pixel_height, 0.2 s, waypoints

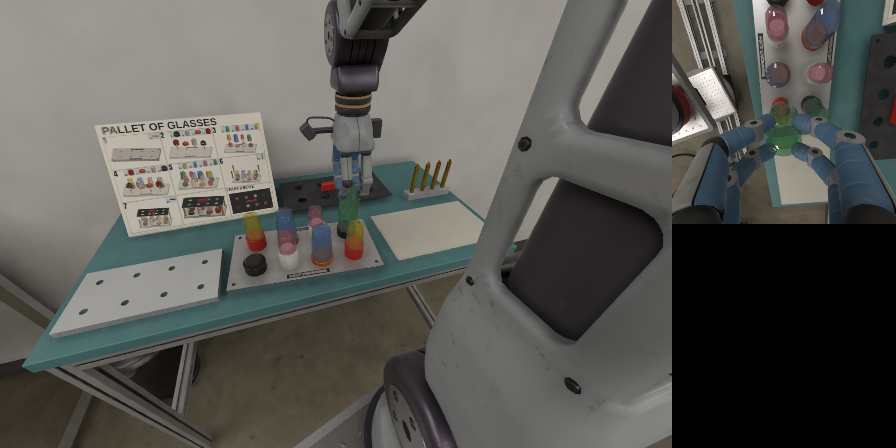R 29 264 438, 1 100 1, -21 0 98, 17, tips 19 -16 144, 18 17 145, -18 16 145, -18 -17 145. Base. Camera 467, 0 64 77, 100 0 0

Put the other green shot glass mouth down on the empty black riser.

R324187210500500501485t498521490i501466482m501469483r501534481
